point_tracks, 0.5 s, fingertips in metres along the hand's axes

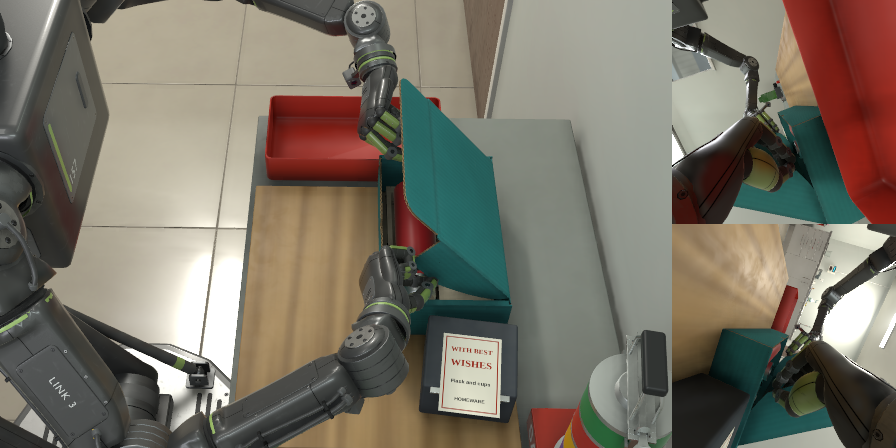R 118 71 1191, 74 -17 66, -60 -60 52, 0, tips 15 34 123, 22 44 123, 3 46 125, -10 43 56, -22 42 51. L 119 -103 1342, 72 69 -5, 63 -62 48, 0, tips 16 -36 123, 23 -47 124, 7 -48 125, -10 -43 57, -22 -41 52. Camera 1086, 0 -63 -77
0: (358.4, 295.2, 1.113)
1: (427.3, 280.4, 1.186)
2: (417.6, 271.0, 1.197)
3 thumb: (0.015, 0.034, 0.123)
4 index: (0.022, 0.044, 0.123)
5 middle: (0.003, 0.046, 0.125)
6 ring: (-0.010, 0.043, 0.056)
7 little: (-0.022, 0.042, 0.051)
10: (356.7, 100.5, 1.348)
11: (417.5, 151.0, 1.347)
12: (409.8, 158.7, 1.338)
13 thumb: (0.016, -0.036, 0.123)
14 index: (0.023, -0.047, 0.124)
15 middle: (0.007, -0.048, 0.125)
16 ring: (-0.010, -0.043, 0.057)
17 little: (-0.022, -0.041, 0.052)

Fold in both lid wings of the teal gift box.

0: (358.2, 300.7, 1.121)
1: (426.9, 284.5, 1.194)
2: (417.3, 275.1, 1.205)
3 thumb: (0.016, 0.046, 0.120)
4 index: (0.021, 0.041, 0.122)
5 middle: (0.005, 0.038, 0.120)
6 ring: (-0.010, 0.043, 0.057)
10: (356.7, 104.3, 1.355)
11: (418.1, 153.6, 1.351)
12: (410.4, 161.3, 1.342)
13 thumb: (0.016, -0.048, 0.119)
14 index: (0.022, -0.042, 0.122)
15 middle: (0.005, -0.042, 0.122)
